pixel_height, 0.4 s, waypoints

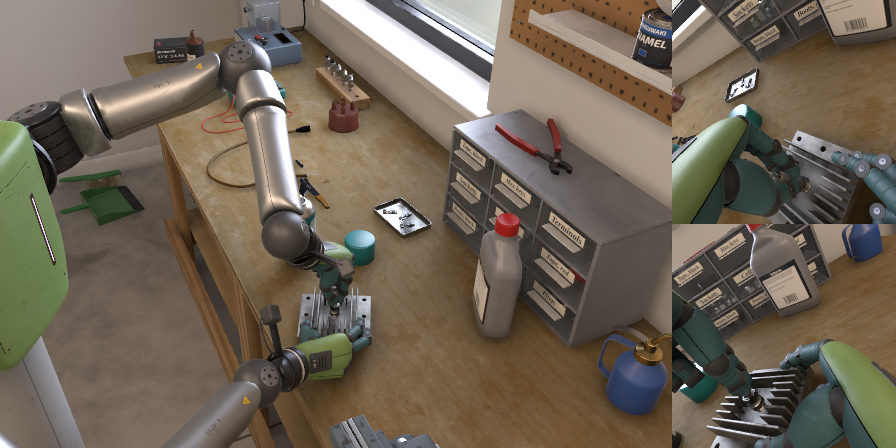R -11 852 827, 4 40 91, 100 -1 -4, 79, tips 16 1 125, 24 96 126, 7 96 125, -10 43 56, -22 42 51. L -7 819 869, -1 100 0, -61 -1 -80, 0, tips 16 -38 124, 23 -50 125, 6 -54 125, -9 -40 60, -21 -40 54. Camera 887, 0 60 80, 100 1 0

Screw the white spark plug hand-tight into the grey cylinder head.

R332326033500500500485t499511500i500495500m498495500r501499500l500500500 L334295068499603500500t500489496i498504499m500505498r499498496l500499497
